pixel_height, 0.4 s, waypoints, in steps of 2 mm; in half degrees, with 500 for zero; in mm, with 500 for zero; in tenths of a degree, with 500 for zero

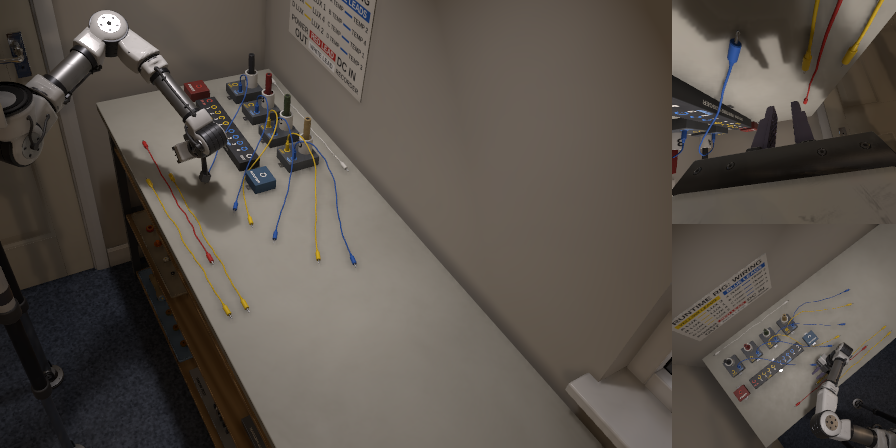R -306 1116 1397, -41 71 57, -81 1 -59, 21. Base. Camera 2047, 7 69 72, 99 -10 0

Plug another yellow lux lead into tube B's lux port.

R176174451508511506500
